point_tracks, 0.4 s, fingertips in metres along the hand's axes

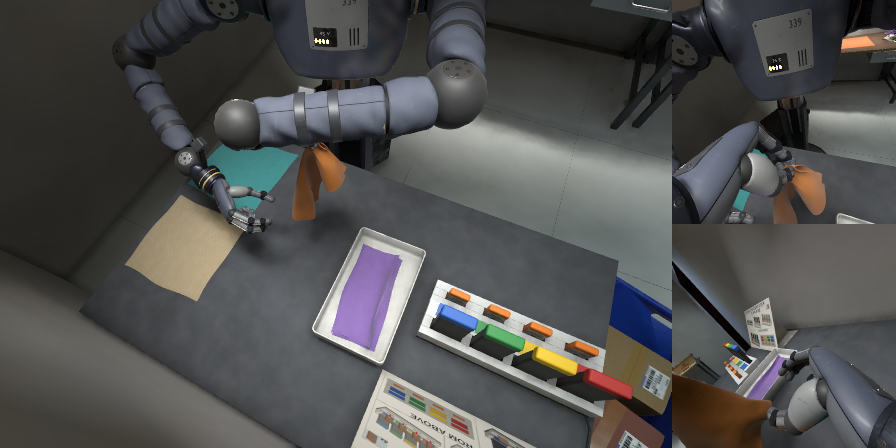R -162 -32 850, 96 16 23, -3 88 -48, 47, tips 15 16 124, 23 78 125, 6 78 125, -10 40 66, -22 39 59. L -49 -167 724, 47 37 80, 14 87 -48, 0, tips 15 -39 123, 24 -51 126, 5 -49 125, -10 -43 56, -22 -42 51. Base. Camera 891, -6 -48 -88
0: (213.9, 200.5, 0.822)
1: (268.3, 197.6, 0.866)
2: (264.7, 222.0, 0.834)
3 thumb: (0.015, 0.016, 0.124)
4 index: (0.023, 0.078, 0.125)
5 middle: (0.006, 0.078, 0.125)
6 ring: (-0.010, 0.040, 0.066)
7 little: (-0.022, 0.039, 0.059)
10: (274.7, 102.1, 0.628)
11: (311.4, 143.8, 0.719)
12: (310.4, 136.3, 0.729)
13 thumb: (0.015, -0.039, 0.123)
14 index: (0.024, -0.051, 0.126)
15 middle: (0.005, -0.049, 0.125)
16 ring: (-0.010, -0.043, 0.056)
17 little: (-0.022, -0.042, 0.051)
base: (0.000, 0.000, 0.000)

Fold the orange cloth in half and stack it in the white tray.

0: (213.9, 200.5, 0.822)
1: (268.3, 197.6, 0.866)
2: (264.7, 221.9, 0.834)
3 thumb: (0.015, 0.015, 0.124)
4 index: (0.023, 0.077, 0.125)
5 middle: (0.006, 0.078, 0.126)
6 ring: (-0.010, 0.040, 0.067)
7 little: (-0.021, 0.039, 0.059)
10: (274.7, 102.0, 0.628)
11: (311.4, 143.8, 0.719)
12: (310.4, 136.3, 0.729)
13 thumb: (0.017, -0.056, 0.117)
14 index: (0.021, -0.041, 0.122)
15 middle: (0.005, -0.041, 0.120)
16 ring: (-0.011, -0.044, 0.055)
17 little: (-0.021, -0.041, 0.051)
